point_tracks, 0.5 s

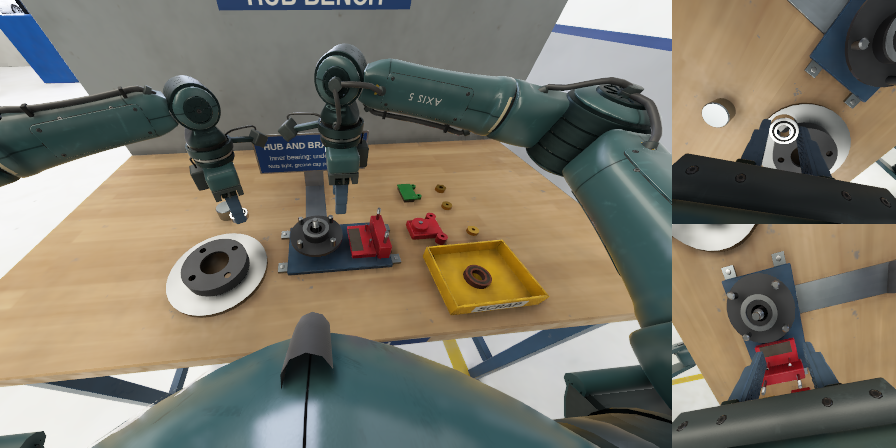R 7 -52 447, 0 69 73, -9 -72 68, 49. L -207 -27 472, 0 70 72, 47 63 -61, 35. Base. Head -5 46. Camera 413, 0 -69 -72
0: (339.5, 139.3, 0.360)
1: (340.2, 208.8, 0.423)
2: (336.6, 186.3, 0.470)
10: (214.8, 158.4, 0.386)
11: (239.3, 218.1, 0.455)
12: (234.0, 202.4, 0.489)
base: (0.000, 0.000, 0.000)
head: (-0.089, 0.803)

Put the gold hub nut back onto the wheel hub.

0: (393.2, 134.3, 0.420)
1: (386.9, 195.7, 0.484)
2: (379.6, 177.0, 0.531)
10: (273.7, 148.6, 0.351)
11: (291.2, 212.3, 0.425)
12: (280.4, 200.2, 0.450)
